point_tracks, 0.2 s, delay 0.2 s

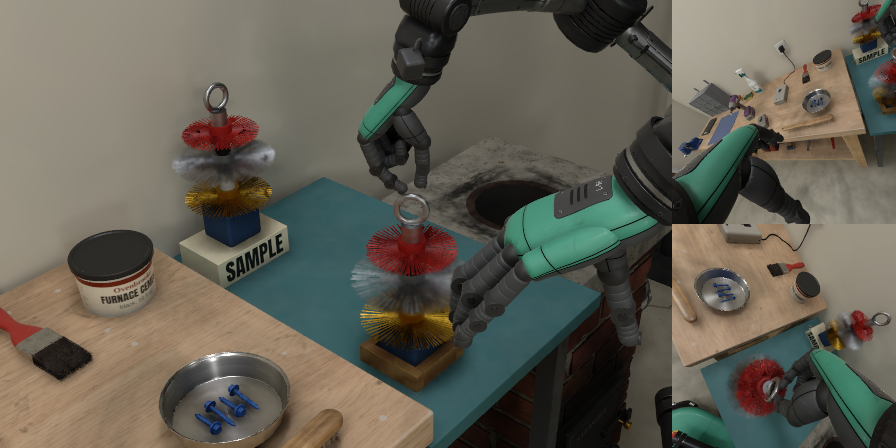R 92 -52 1055, 40 82 40, -88 22 43, 1, tips 15 36 123, 16 61 124, 7 44 72, -10 40 64, -22 39 58. L 159 74 643, 5 85 53, 97 8 -22, 96, tips 15 12 123, 21 -106 124, 4 -106 125, -13 -107 122, -28 -104 102. Base. Camera 793, -5 -85 -52
0: (372.4, 94.7, 1.007)
1: (417.8, 178.7, 1.051)
2: (402.1, 182.8, 1.060)
3: (0.015, 0.036, 0.123)
4: (0.016, 0.061, 0.124)
5: (0.007, 0.044, 0.072)
6: (-0.010, 0.040, 0.064)
7: (-0.022, 0.039, 0.058)
10: (561.2, 181.9, 0.580)
11: (627.4, 330.3, 0.630)
12: (468.8, 313.4, 0.656)
13: (0.015, 0.012, 0.123)
14: (0.021, -0.106, 0.124)
15: (0.004, -0.106, 0.125)
16: (-0.013, -0.107, 0.122)
17: (-0.028, -0.104, 0.102)
base: (0.000, 0.000, 0.000)

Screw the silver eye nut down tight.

0: (380.4, 110.2, 0.973)
1: (415.5, 177.9, 1.056)
2: (404.2, 188.2, 1.051)
3: (0.015, 0.032, 0.125)
4: (0.015, 0.061, 0.126)
5: (0.006, 0.044, 0.073)
6: (-0.010, 0.040, 0.065)
7: (-0.021, 0.039, 0.059)
10: (561.0, 182.9, 0.580)
11: (627.2, 331.3, 0.630)
12: (468.5, 314.4, 0.656)
